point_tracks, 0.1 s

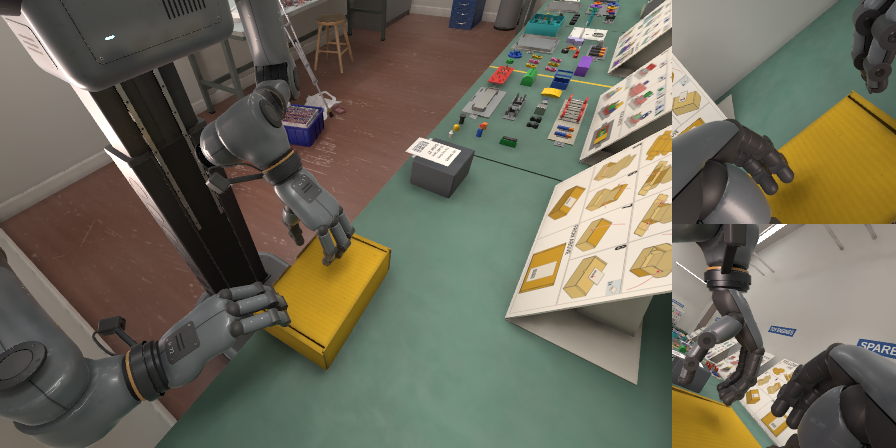R -100 125 452, 63 10 77, 59 -71 -39, 25, tips 17 26 124, 25 67 124, 6 68 125, -14 68 121. L -38 40 550, 2 66 75, -84 -40 37, 48, tips 17 -14 124, 26 -78 125, 6 -79 124, -15 -79 121. Base. Camera 1347, -6 -68 -73
0: (180.7, 322.7, 0.359)
1: (257.1, 319.9, 0.461)
2: (273.1, 300.9, 0.443)
3: (0.017, 0.026, 0.124)
4: (0.025, 0.067, 0.124)
5: (0.006, 0.068, 0.125)
6: (-0.014, 0.068, 0.121)
10: (307.7, 195.9, 0.459)
11: (297.9, 237.7, 0.562)
12: (329.5, 254.3, 0.537)
13: (0.017, -0.014, 0.124)
14: (0.026, -0.078, 0.125)
15: (0.006, -0.079, 0.124)
16: (-0.015, -0.079, 0.121)
base: (0.000, 0.000, 0.000)

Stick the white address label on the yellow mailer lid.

0: (181.0, 321.8, 0.360)
1: (257.3, 319.3, 0.461)
2: (273.3, 300.3, 0.443)
4: (0.025, 0.068, 0.124)
6: (-0.015, 0.068, 0.121)
10: (322.5, 182.3, 0.487)
11: (319.2, 230.7, 0.584)
12: (350.3, 242.6, 0.551)
14: (0.027, -0.079, 0.124)
16: (-0.016, -0.080, 0.121)
